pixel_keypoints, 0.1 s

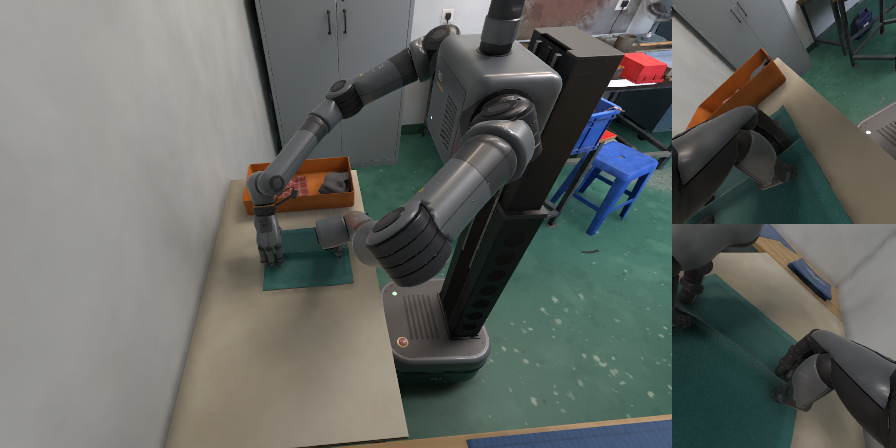R -175 96 986, 5 70 71, 9 71 -70, 16, tips 16 28 124, 25 60 125, 6 61 124, -14 62 121. L 5 78 993, 5 70 71, 9 71 -70, 20, tips 17 -27 123, 25 -64 124, 6 -62 124, -14 -58 121. Base. Camera 780, -4 -70 -71

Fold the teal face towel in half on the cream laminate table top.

R434507505442542501441552508t500505500i499494500m500497500r500496500 L499498503501544505500533499t500495500i500504500m500504501r500505500 B500500500
